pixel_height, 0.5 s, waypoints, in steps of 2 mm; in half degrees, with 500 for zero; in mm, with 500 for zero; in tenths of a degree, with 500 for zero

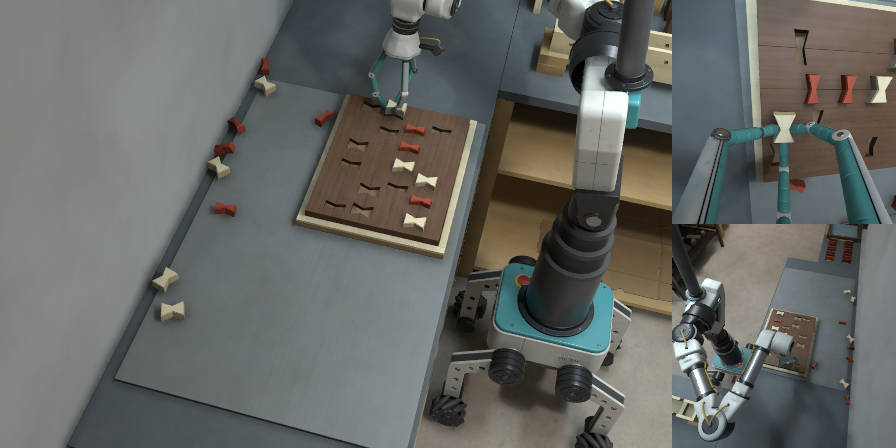R 163 1388 1489, -7 99 -14, -70 -15 -70, 17, tips 0 -15 199, 12 7 199, -13 7 199. Base. Camera 2259, 2 78 63, 100 -2 0

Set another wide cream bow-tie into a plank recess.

R390107432503499499486t500511497i487491495m514492495 B500500500
